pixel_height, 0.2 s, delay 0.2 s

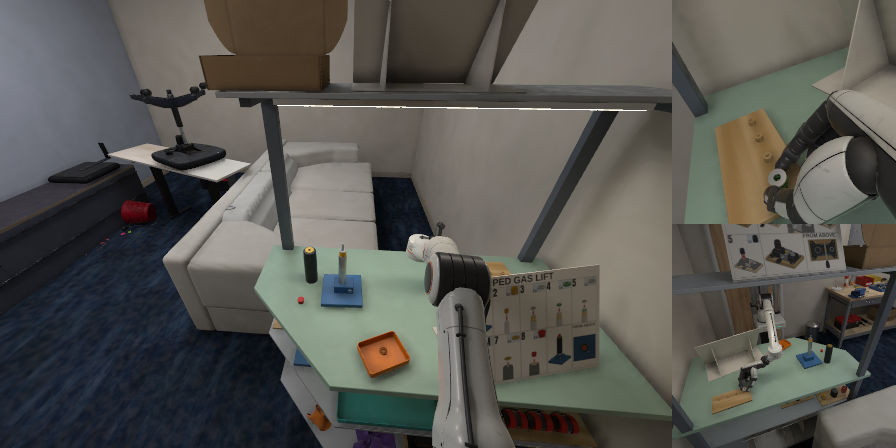R 523 728 750, 47 70 53, 75 0 -67, 7, tips 22 45 176, 22 85 177, 9 62 102, -14 57 90, -30 56 82. Base. Camera 762, 0 56 83, 100 0 0

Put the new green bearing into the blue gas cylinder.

R465267050500500500493t500505499i500498500m500501493r500501495l500502495 B500500500
